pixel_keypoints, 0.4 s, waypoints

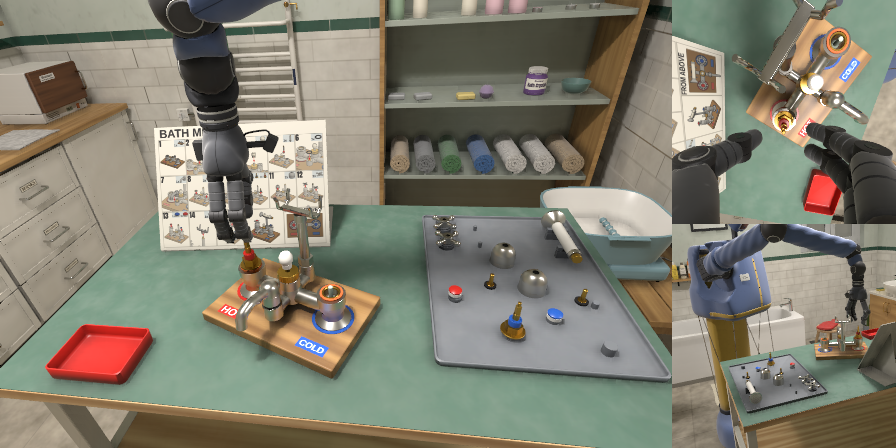R -170 -7 702, 6 83 55, 0 55 -84, 56, tips 0 -40 176, 15 38 178, -15 38 178. Base. Camera 552, -6 -84 -54

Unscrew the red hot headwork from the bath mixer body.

R401464565416529554410562565t500500500i500499500m500499500 B500500500
